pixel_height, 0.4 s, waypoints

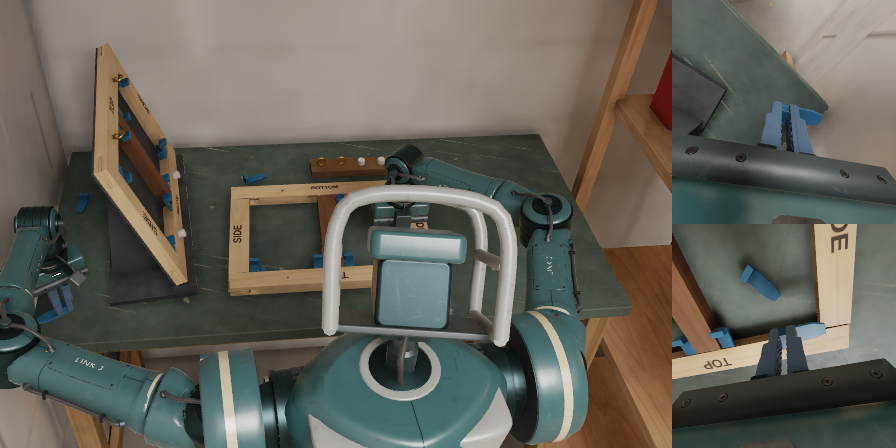R 167 1082 1139, 0 100 0, 99 0 12, 8. L -470 1076 932, 0 100 0, -80 0 -60, 8. Base. Camera 1149, 3 67 74, 100 -4 0

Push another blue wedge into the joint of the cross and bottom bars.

R391254029500504500492 L097327069501426499492
